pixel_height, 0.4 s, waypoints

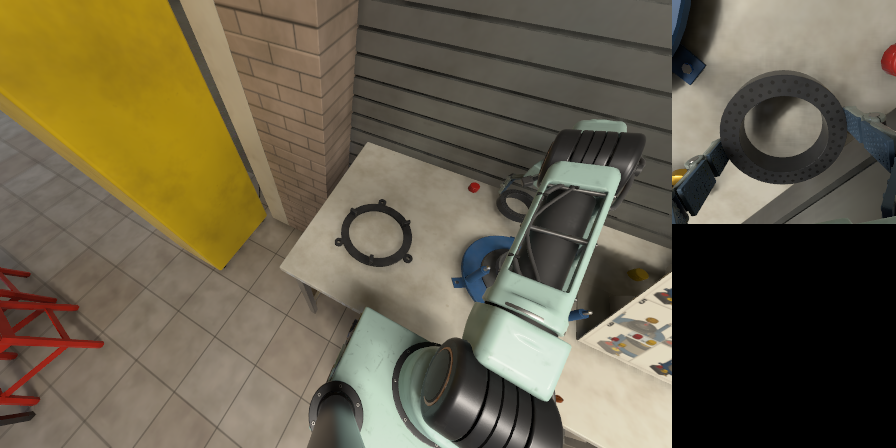R 637 663 479, 10 99 6, -52 0 86, 127. Base. Camera 710, 0 86 52, 100 0 0

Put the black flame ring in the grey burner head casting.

R538194143500501499491 B500500500
